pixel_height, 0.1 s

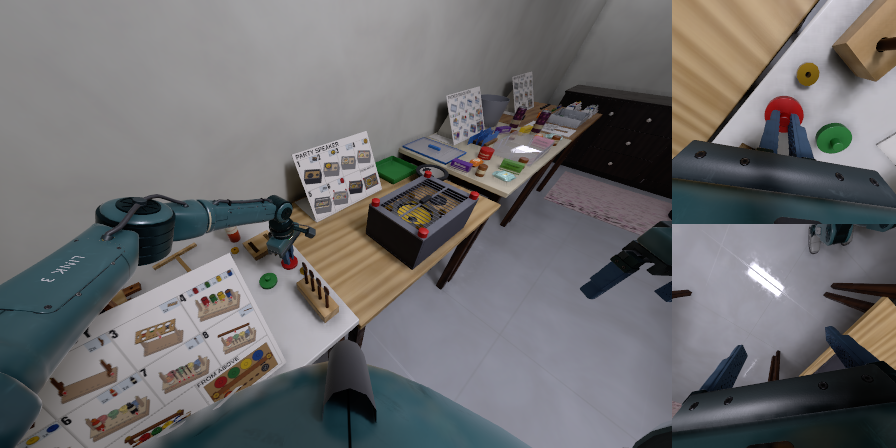R 474 323 193, 0 100 0, -100 0 4, 110. L -155 579 468, 0 100 0, -37 0 -93, 13. Base. Camera 606, 0 67 74, 100 0 0

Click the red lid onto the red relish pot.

R630290283 L281251063500501500488 B500500500
